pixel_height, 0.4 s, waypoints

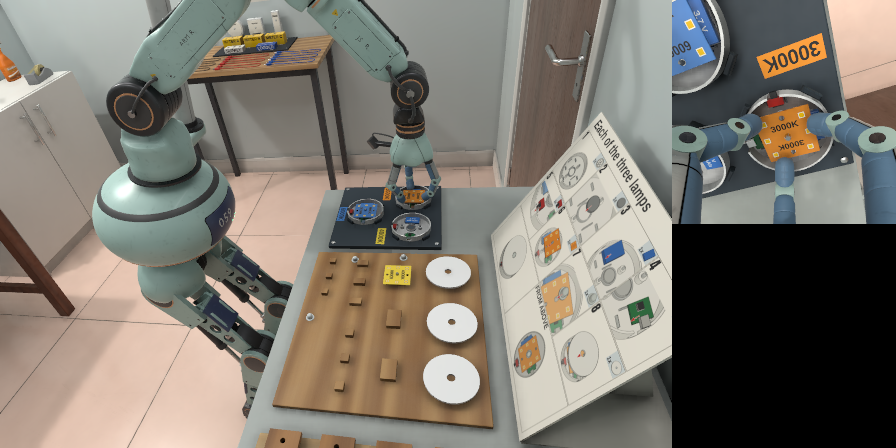R 93 585 839, -1 100 -1, 86 1 51, 44, tips 0 -30 146, 27 15 147, -25 15 147. Base. Camera 617, -9 61 79, 99 14 0

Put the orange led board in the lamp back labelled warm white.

R411191032500500500497t500497500i500500499m499500499 B500500500
